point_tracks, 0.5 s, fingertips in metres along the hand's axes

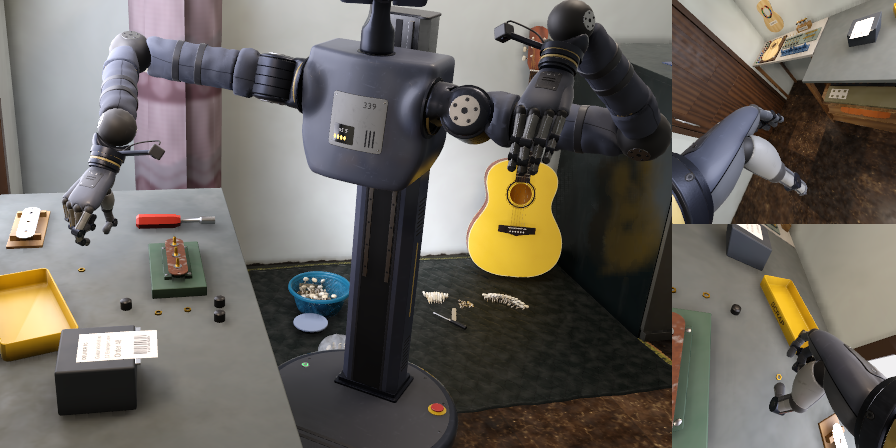R -457 32 1542, -6 91 41, -37 36 -86, 29, tips 16 17 107, 16 77 108, 7 43 74, -10 40 66, -21 39 59. L 301 -110 1280, -6 91 40, 45 -33 83, 96, tips 15 12 123, 21 -106 124, 4 -106 125, -13 -107 122, -28 -104 102. Camera 740, 6 -91 -40
0: (91.3, 181.1, 1.494)
1: (103.3, 235.1, 1.563)
2: (87.4, 244.6, 1.522)
3 thumb: (0.016, 0.017, 0.107)
4 index: (0.016, 0.077, 0.108)
5 middle: (0.007, 0.043, 0.074)
6 ring: (-0.010, 0.040, 0.066)
7 little: (-0.021, 0.039, 0.059)
10: (537.1, 79.2, 1.232)
11: (534.0, 144.6, 1.328)
12: (515.2, 163.9, 1.232)
13 thumb: (0.015, 0.012, 0.123)
14 index: (0.021, -0.106, 0.124)
15 middle: (0.004, -0.106, 0.125)
16 ring: (-0.013, -0.107, 0.122)
17 little: (-0.028, -0.104, 0.102)

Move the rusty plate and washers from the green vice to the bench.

0: (150.8, 180.8, 1.501)
1: (165.2, 237.6, 1.560)
2: (140.3, 241.3, 1.538)
10: (537.0, 79.3, 1.232)
11: (533.8, 144.7, 1.328)
12: (515.1, 163.9, 1.232)
